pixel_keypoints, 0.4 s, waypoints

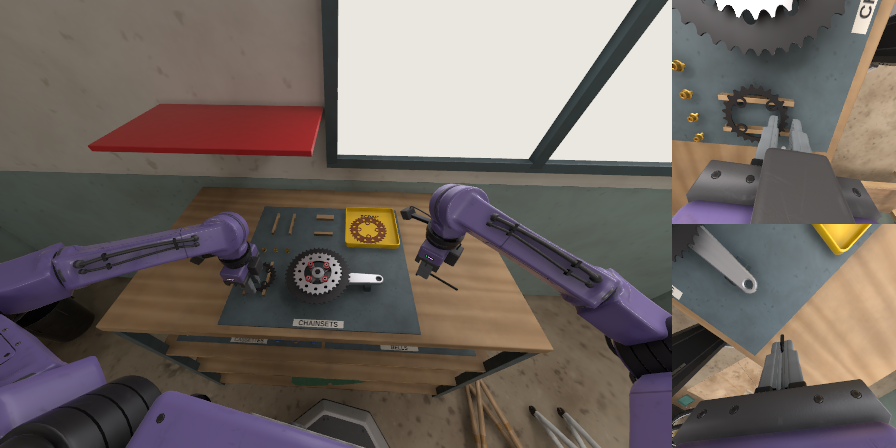R 218 115 550, 0 70 72, 64 -55 54, 4. L -227 164 607, 0 70 72, -13 71 -69, 19. Base. Head 13 46. Camera 598, 0 -70 -72

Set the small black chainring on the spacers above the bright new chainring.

R603521501586571504589564497 L404558531415604527420585527 B500500500 E500500
